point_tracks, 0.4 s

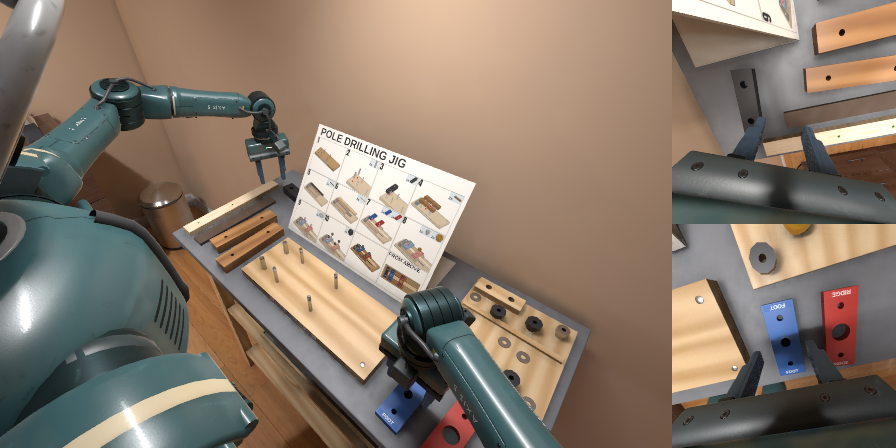R 125 270 543, 2 75 66, 70 46 -55, 59. L -186 -138 943, 1 76 65, -93 25 -27, 50. Base. Camera 618, -2 -75 -66
0: (419.6, 347.9, 0.463)
1: (390.0, 366.4, 0.564)
2: (428.9, 400.9, 0.521)
10: (265.3, 137.9, 0.864)
11: (259.8, 178.5, 0.933)
12: (283.4, 173.5, 0.952)
base: (0.000, 0.000, 0.000)

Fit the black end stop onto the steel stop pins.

0: (419.7, 347.9, 0.463)
1: (390.1, 366.4, 0.564)
2: (429.0, 400.9, 0.521)
10: (288.1, 147.4, 0.908)
11: (282.2, 186.8, 0.971)
12: (302.1, 179.0, 1.002)
